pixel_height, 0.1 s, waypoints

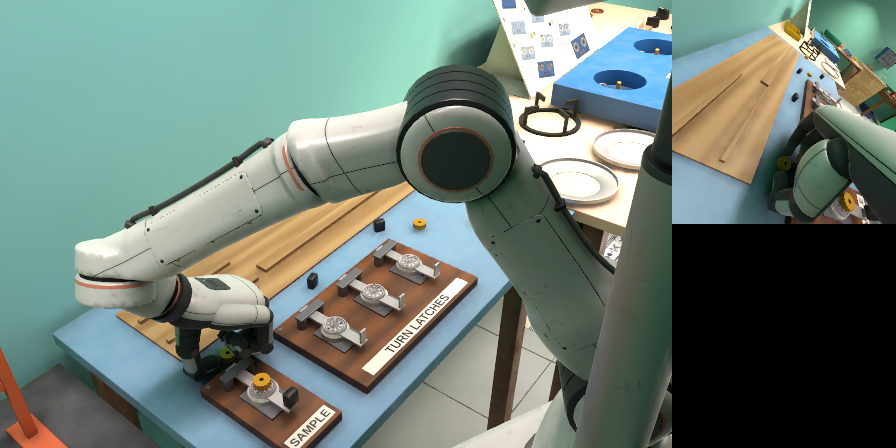R -187 736 715, 0 100 0, 72 0 69, 17, tips 24 40 155, 25 93 156, 9 62 105, -14 57 93, -30 55 85. Base. Camera 736, -2 57 82, 100 4 0

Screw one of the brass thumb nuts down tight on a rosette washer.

R229361000499500500501t500500500i500500500m500500500r500500500l500500500
